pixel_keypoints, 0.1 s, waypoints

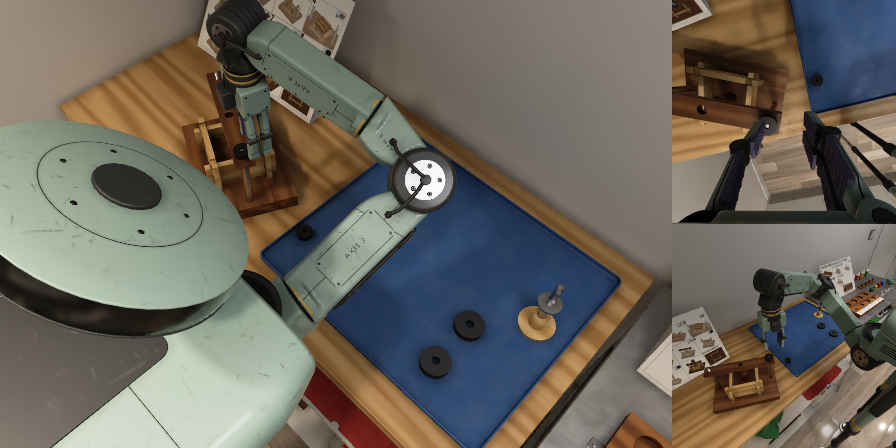R -153 -159 1089, -2 57 82, 50 72 -48, 49. Base. Camera 1046, 2 -57 -82

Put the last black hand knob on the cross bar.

R418302495412362492438390499 B500500500
